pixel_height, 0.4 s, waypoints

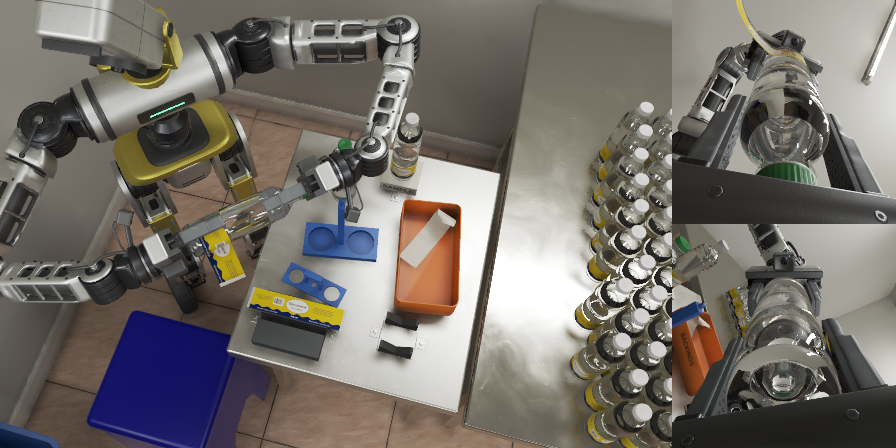R -203 1015 471, 88 -1 47, 9 -98 -20, 59. L -118 1015 515, -88 2 -48, 19 -90 -38, 58. Base. Camera 1393, 0 90 43, 100 0 0

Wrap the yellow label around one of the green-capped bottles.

R217227378500500500495 L268204380499500501491
